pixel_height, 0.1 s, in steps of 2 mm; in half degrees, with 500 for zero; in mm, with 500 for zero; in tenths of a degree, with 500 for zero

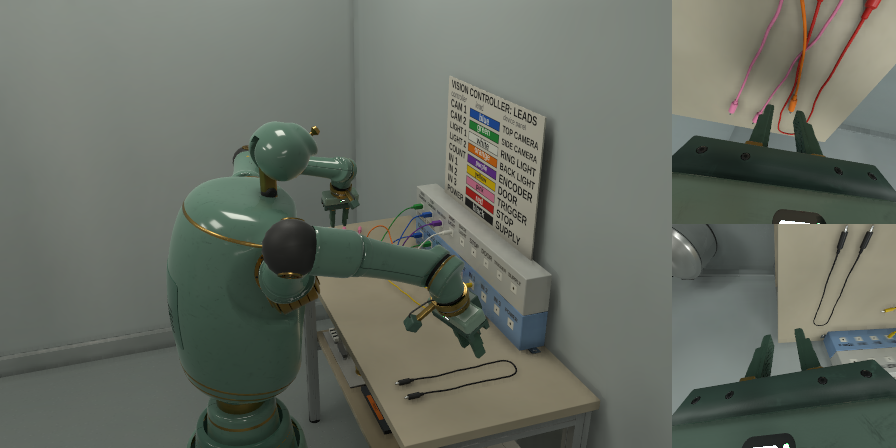R 242 749 1099, 37 90 22, -51 0 86, 31. L -17 887 2023, -8 96 26, -96 0 -28, 29. Base. Camera 1766, -1 40 91, 100 3 0

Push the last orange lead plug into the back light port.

R471345508 L329228425501493500500 B500500500
